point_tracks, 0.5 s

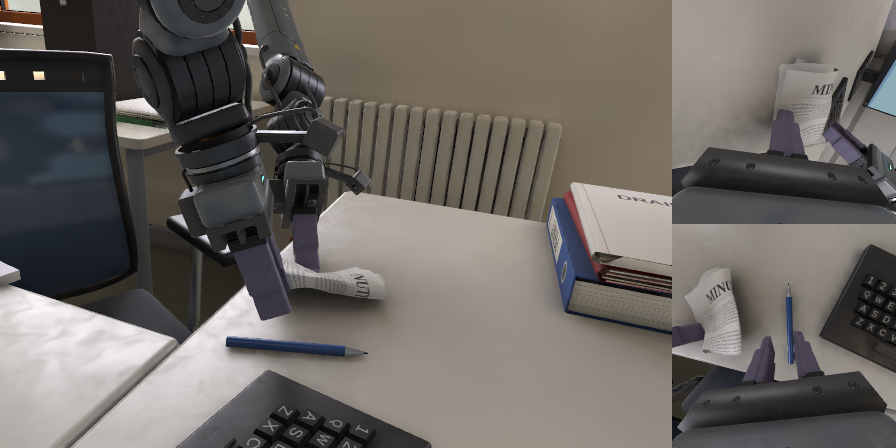R -59 64 471, 26 89 38, 10 36 -93, 29. L -36 48 627, 9 88 -47, 17 -48 -86, 0. Base. Camera 291, 7 -93 -36
0: (227.9, 172.5, 0.426)
1: (272.4, 279.5, 0.494)
2: (271.3, 305.6, 0.448)
10: (300.1, 180.9, 0.684)
11: (307.0, 258.7, 0.619)
12: (305.0, 265.4, 0.636)
base: (0.000, 0.000, 0.000)

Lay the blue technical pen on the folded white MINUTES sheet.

0: (215.8, 184.9, 0.429)
1: (267.1, 292.2, 0.491)
2: (257.0, 319.4, 0.445)
10: (299.8, 181.3, 0.684)
11: (306.7, 259.4, 0.619)
12: (304.7, 265.9, 0.636)
base: (0.000, 0.000, -0.001)
